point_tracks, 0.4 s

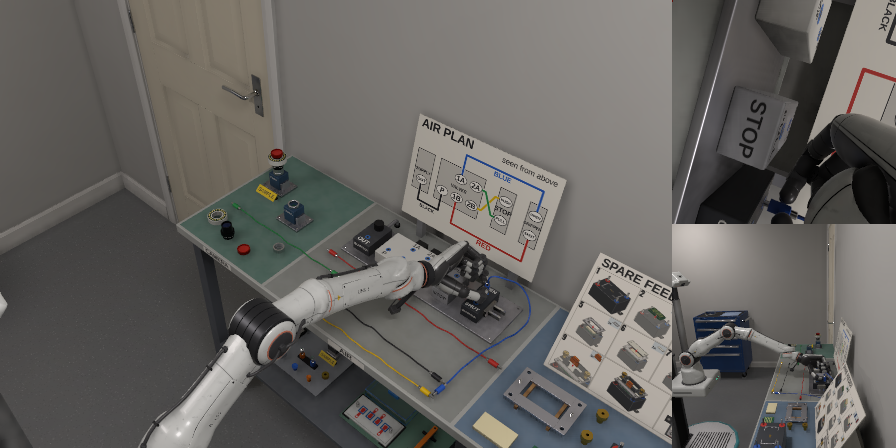R 387 160 1685, 90 42 9, 23 -64 73, 3, tips 24 48 154, 25 82 157, 9 64 90, -14 61 79, -32 59 72. Base. Camera 1307, -1 -75 -66
0: (446.4, 266.7, 1.675)
1: (488.6, 289.8, 1.677)
2: (489.1, 283.2, 1.694)
3: (0.024, 0.048, 0.154)
4: (0.025, 0.082, 0.157)
5: (0.009, 0.064, 0.090)
6: (-0.014, 0.061, 0.079)
7: (-0.032, 0.059, 0.072)
base: (0.000, 0.000, 0.000)

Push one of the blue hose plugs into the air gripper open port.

0: (449.6, 263.9, 1.665)
1: (492.0, 287.5, 1.667)
2: (492.5, 280.1, 1.685)
3: (0.025, 0.048, 0.154)
4: (0.025, 0.086, 0.157)
5: (0.009, 0.063, 0.099)
6: (-0.014, 0.058, 0.089)
7: (-0.030, 0.057, 0.081)
